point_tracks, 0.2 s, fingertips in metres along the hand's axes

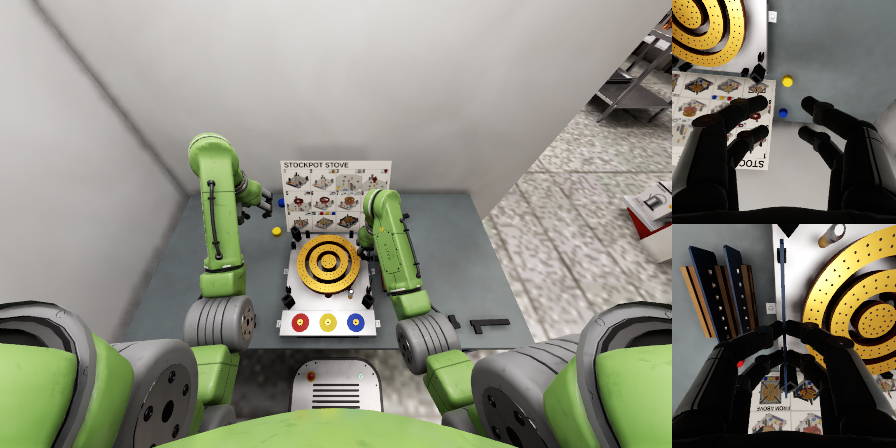R 113 98 778, 0 57 82, -100 0 -1, 0, tips 18 -5 145, 18 7 146, -18 7 145, -18 -5 146. L -232 -42 672, -1 33 95, -100 6 -3, 34, tips 19 25 146, 18 -25 147, -18 -25 147, -18 25 146. Base. Head 0 55. Camera 847, 0 -57 -82
0: (373.7, 233.0, 0.679)
1: (371.7, 252.2, 0.778)
2: (365.8, 252.2, 0.778)
3 thumb: (0.018, -0.005, 0.145)
4 index: (0.018, 0.007, 0.146)
5 middle: (-0.018, 0.007, 0.145)
6 ring: (-0.018, -0.005, 0.146)
10: (239.4, 189.5, 0.559)
11: (245.6, 209.2, 0.671)
12: (264.4, 208.1, 0.673)
13 thumb: (0.019, 0.025, 0.146)
14 index: (0.018, -0.025, 0.147)
15 middle: (-0.018, -0.025, 0.147)
16 ring: (-0.018, 0.025, 0.146)
base: (0.000, 0.000, 0.000)
head: (0.001, 0.961)

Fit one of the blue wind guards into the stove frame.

0: (374.3, 233.5, 0.685)
1: (371.7, 253.0, 0.783)
2: (365.8, 253.0, 0.782)
3 thumb: (0.018, 0.025, 0.123)
4 index: (0.018, -0.037, 0.109)
5 middle: (-0.018, -0.036, 0.111)
6 ring: (-0.018, 0.036, 0.111)
10: (239.3, 189.5, 0.559)
11: (245.5, 209.2, 0.672)
12: (264.4, 208.1, 0.673)
14 index: (0.018, -0.026, 0.146)
